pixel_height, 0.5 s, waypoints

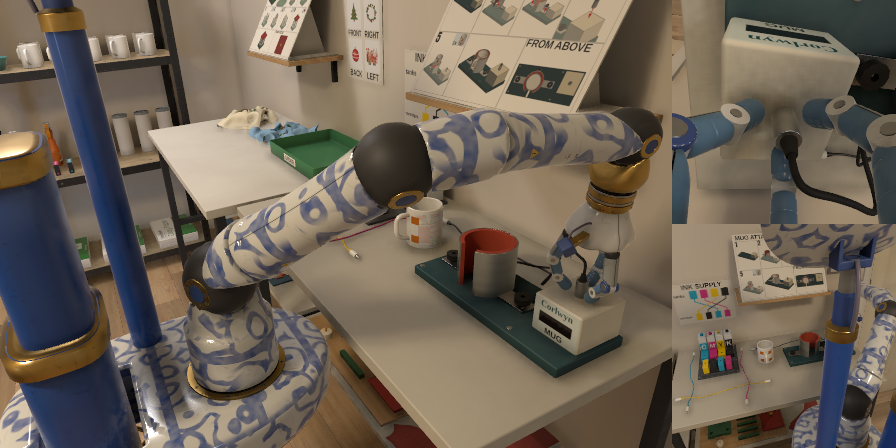R 361 448 679, -2 99 15, -12 -15 98, 30, tips 0 -23 147, 19 11 146, -20 11 147. Base. Camera 561, -2 43 90, 100 6 0

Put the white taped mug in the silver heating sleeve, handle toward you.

R586262153500500500533t500480500i517510500m484510500 B500500500
